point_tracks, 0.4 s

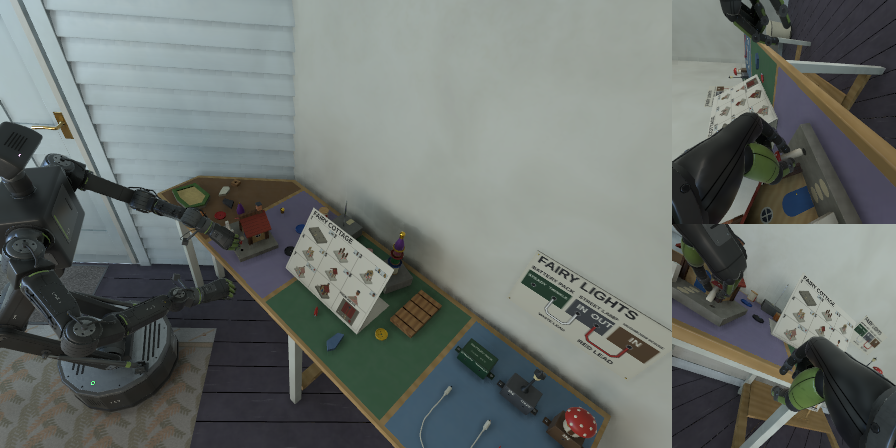R -411 266 1491, 31 43 85, 78 -62 3, 10, tips 15 29 125, 16 64 125, 6 43 74, -10 40 66, -21 40 59. L -420 87 1635, 45 19 87, -66 -59 46, 1, tips 17 -36 124, 16 -58 125, 7 -45 65, -10 -42 58, -22 -41 53. Base. Camera 2102, 7 -71 -70
0: (210.7, 282.6, 1.389)
1: (225.7, 294.2, 1.490)
2: (231.8, 289.4, 1.491)
3: (0.015, 0.029, 0.125)
4: (0.016, 0.064, 0.125)
5: (0.006, 0.043, 0.074)
6: (-0.010, 0.040, 0.066)
7: (-0.021, 0.040, 0.059)
10: (215.8, 239.1, 1.531)
11: (234.8, 241.9, 1.640)
12: (237.4, 245.0, 1.631)
13: (0.017, -0.036, 0.124)
14: (0.016, -0.058, 0.125)
15: (0.007, -0.045, 0.065)
16: (-0.010, -0.042, 0.058)
17: (-0.022, -0.041, 0.053)
base: (0.000, 0.000, 0.000)

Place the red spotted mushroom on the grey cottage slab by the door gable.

0: (210.7, 282.5, 1.389)
1: (225.8, 294.2, 1.490)
2: (231.8, 289.4, 1.491)
4: (0.015, 0.065, 0.125)
5: (0.006, 0.044, 0.074)
10: (216.4, 243.2, 1.540)
11: (236.7, 243.3, 1.647)
12: (239.2, 246.2, 1.638)
13: (0.017, -0.041, 0.122)
14: (0.017, -0.054, 0.123)
16: (-0.011, -0.042, 0.058)
17: (-0.021, -0.041, 0.053)
